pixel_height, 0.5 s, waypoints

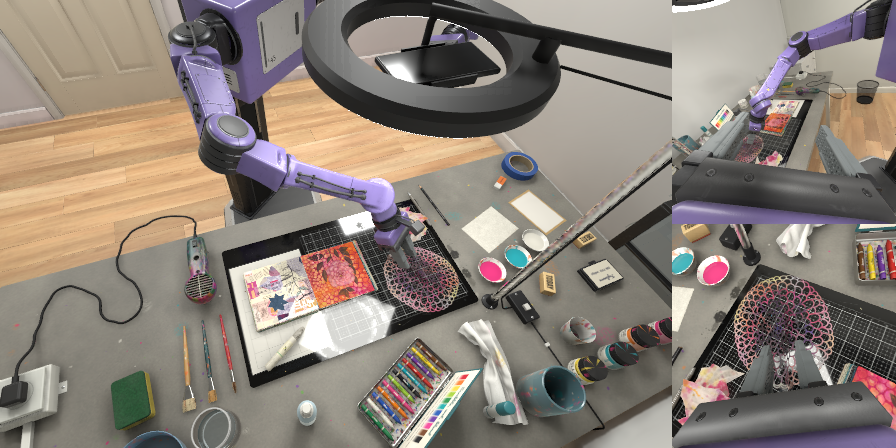R 227 757 417, 49 81 -31, -54 1 -84, 32. L 244 466 790, -63 24 -73, -61 42 67, 94. Camera 821, 5 83 56, 100 -6 0

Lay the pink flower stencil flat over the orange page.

R408257064499499500500 L421071355
